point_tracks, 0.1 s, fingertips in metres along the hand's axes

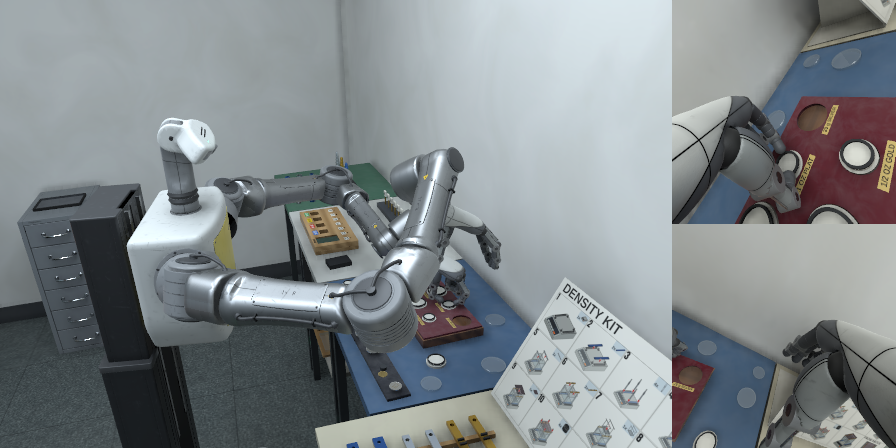R 273 81 1206, 6 91 40, 100 -9 4, 104, tips 9 -10 133, 25 112 135, 7 113 135, -11 113 131. L 300 210 1490, 10 92 39, -91 -8 41, 15, tips 16 -30 122, 18 -72 124, 7 -49 67, -11 -46 60. Base. Camera 851, -6 -91 -40
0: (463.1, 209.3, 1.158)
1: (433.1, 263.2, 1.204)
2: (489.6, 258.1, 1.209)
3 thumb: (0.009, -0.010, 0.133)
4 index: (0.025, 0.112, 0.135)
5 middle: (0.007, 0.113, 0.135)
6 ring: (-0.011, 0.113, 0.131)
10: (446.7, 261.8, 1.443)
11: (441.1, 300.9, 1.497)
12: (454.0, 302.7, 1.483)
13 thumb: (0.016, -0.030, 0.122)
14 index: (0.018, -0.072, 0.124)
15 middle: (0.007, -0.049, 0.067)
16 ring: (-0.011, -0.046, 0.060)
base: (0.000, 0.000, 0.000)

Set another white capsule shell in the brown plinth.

0: (463.2, 209.3, 1.158)
1: (433.2, 263.1, 1.204)
2: (489.7, 258.1, 1.209)
10: (446.8, 261.5, 1.442)
11: (441.3, 300.6, 1.496)
12: (453.9, 302.4, 1.482)
13 thumb: (0.016, -0.029, 0.122)
14 index: (0.018, -0.073, 0.124)
15 middle: (0.007, -0.049, 0.068)
16 ring: (-0.011, -0.047, 0.060)
